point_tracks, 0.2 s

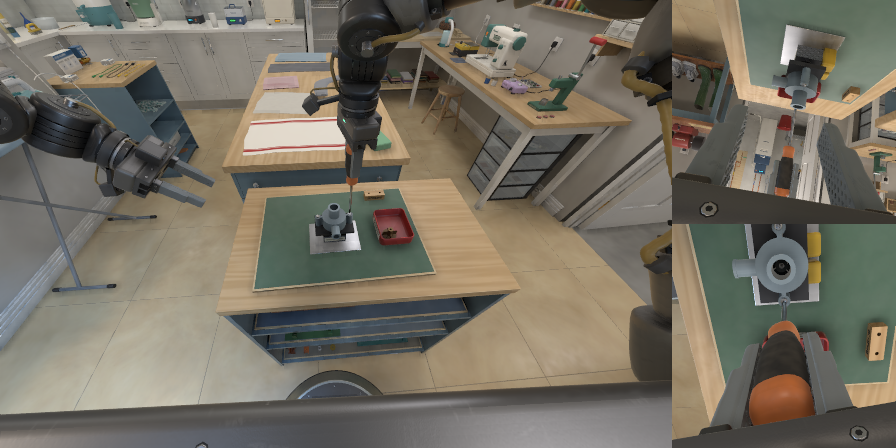R 37 -127 501, -2 65 76, -26 -74 63, 29. L -274 -69 462, 75 40 53, -5 -76 65, 52. Base. Head -2 50. Camera 567, 0 -65 -76
0: (356.4, 110.9, 0.410)
1: (354.8, 172.7, 0.485)
2: (348.2, 160.1, 0.516)
10: (130.5, 157.3, 0.399)
11: (207.7, 178.5, 0.486)
12: (195.8, 201.8, 0.439)
base: (0.000, 0.000, 0.000)
head: (-0.041, 0.868)

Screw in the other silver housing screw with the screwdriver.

0: (355.7, 111.1, 0.409)
1: (354.7, 168.6, 0.495)
2: (347.9, 164.9, 0.504)
10: (130.2, 157.4, 0.399)
11: (207.5, 178.6, 0.485)
12: (195.6, 202.0, 0.439)
